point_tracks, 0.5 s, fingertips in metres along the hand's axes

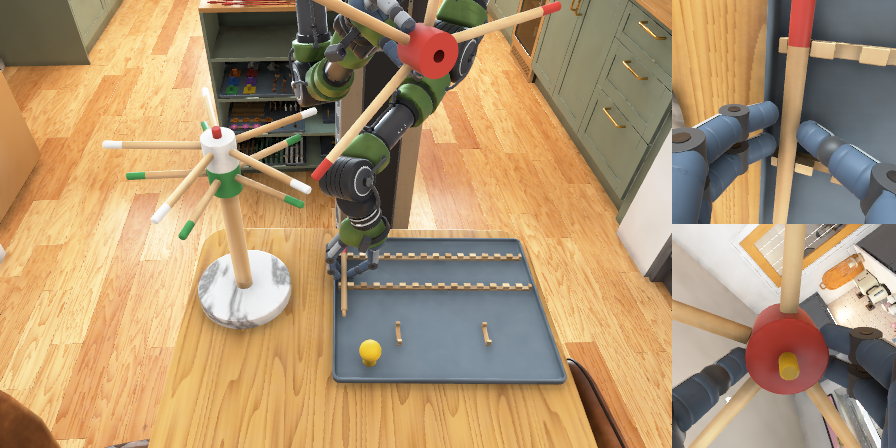R 95 -217 621, 39 59 -71, 50 51 70, 42, tips 0 -29 144, 12 30 147, -12 30 147. L 16 92 1035, -31 68 66, 95 24 20, 12, tips 0 17 146, 12 -12 147, -12 -12 147. Base. Camera 1762, 0 -72 -69
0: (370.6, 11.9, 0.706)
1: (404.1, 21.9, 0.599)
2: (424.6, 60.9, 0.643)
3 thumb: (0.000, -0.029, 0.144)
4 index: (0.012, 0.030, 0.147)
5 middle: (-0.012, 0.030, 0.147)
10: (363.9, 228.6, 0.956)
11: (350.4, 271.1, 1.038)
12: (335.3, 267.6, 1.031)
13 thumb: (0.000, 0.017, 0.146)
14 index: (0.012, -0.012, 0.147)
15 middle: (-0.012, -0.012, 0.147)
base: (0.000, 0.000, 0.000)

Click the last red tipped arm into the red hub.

0: (370.1, 13.6, 0.704)
1: (406.1, 28.8, 0.602)
2: (421.9, 58.5, 0.636)
3 thumb: (0.000, 0.001, 0.132)
4 index: (0.012, 0.004, 0.138)
5 middle: (-0.012, 0.004, 0.138)
10: (382.7, 215.8, 0.899)
11: (356.2, 254.6, 0.986)
12: (346.8, 251.0, 0.980)
13 thumb: (0.000, -0.002, 0.137)
14 index: (0.012, 0.005, 0.140)
15 middle: (-0.012, 0.005, 0.140)
base: (0.001, 0.000, 0.000)
